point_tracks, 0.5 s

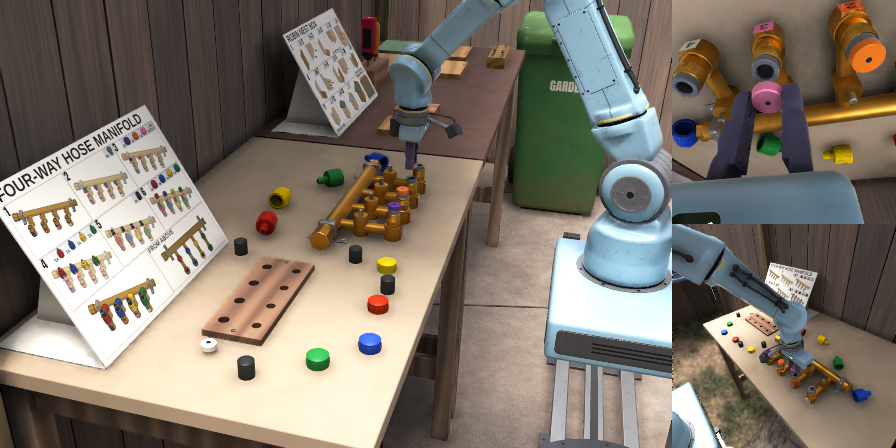R 154 -127 1541, -1 90 43, -30 41 -86, 22. Camera 662, 0 -90 -44
0: (412.1, 105.4, 1.489)
1: (411.4, 158.1, 1.559)
2: (406.9, 165.1, 1.522)

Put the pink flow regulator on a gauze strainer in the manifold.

0: (412.4, 109.4, 1.495)
1: (411.1, 162.3, 1.562)
2: (407.6, 168.0, 1.533)
